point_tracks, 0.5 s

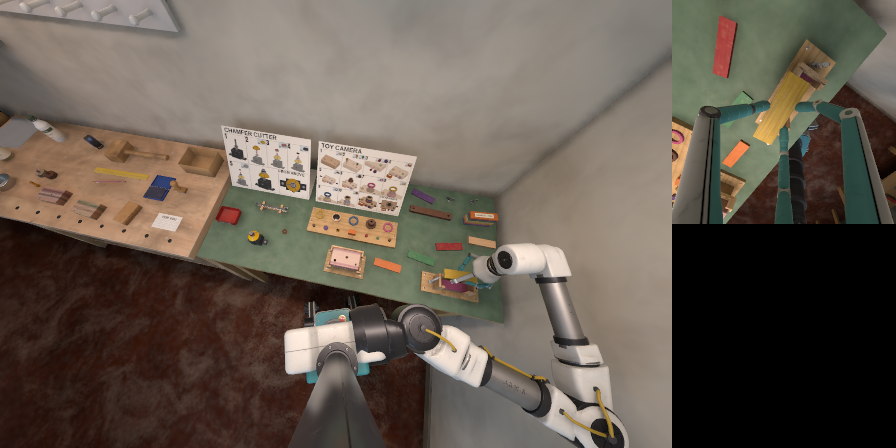R 476 204 851, 1 39 92, -16 91 -38, 42, tips 0 -30 199, 22 13 199, -23 13 199. Base. Head -8 66. Camera 1860, -1 -41 -91
0: (478.8, 270.6, 0.740)
1: (459.8, 268.7, 0.862)
2: (460.8, 285.0, 0.839)
3: (0.000, -0.030, 0.199)
4: (0.022, 0.013, 0.199)
5: (-0.023, 0.013, 0.199)
base: (0.000, 0.000, 0.000)
head: (-0.134, 1.145)

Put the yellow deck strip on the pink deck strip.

0: (477.0, 278.5, 0.759)
1: (459.2, 277.9, 0.878)
2: (459.3, 290.0, 0.860)
3: (0.000, -0.021, 0.198)
4: (0.020, 0.006, 0.198)
5: (-0.021, 0.006, 0.198)
